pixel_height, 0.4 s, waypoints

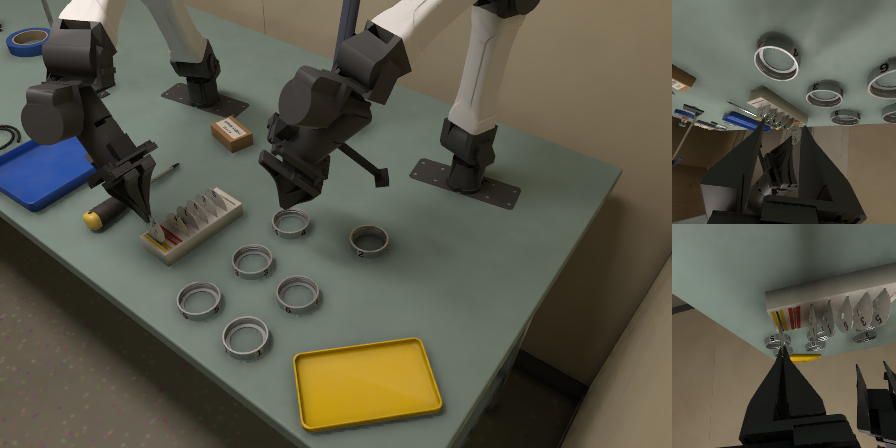R -285 590 635, 52 76 -39, 63 -3 78, 0. L -64 564 663, -67 73 13, -8 10 -99, 46. Camera 667, 1 69 73, 100 -1 0

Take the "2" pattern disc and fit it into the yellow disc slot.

R145219068500500500500 L288192103
